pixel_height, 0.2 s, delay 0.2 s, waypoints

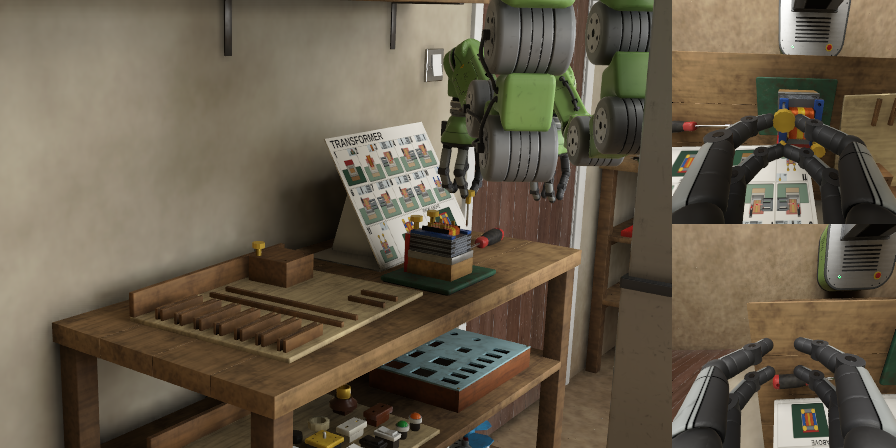R 488 401 2097, 0 100 0, -59 0 -81, 22, tips 18 -19 147, 18 19 147, -18 19 147, -18 -19 146. L 259 352 1874, -1 100 0, -59 0 -80, 18, tips 19 17 146, 18 -17 146, -18 -5 142, -18 5 142. Base. Camera 536, 0 22 97, 100 -2 0

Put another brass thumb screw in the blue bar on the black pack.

R548194134500500500501t500499500i500500500m500500500r500499500 L460188184500500500485t500478490i500531485m500519489r500481489 B500500500
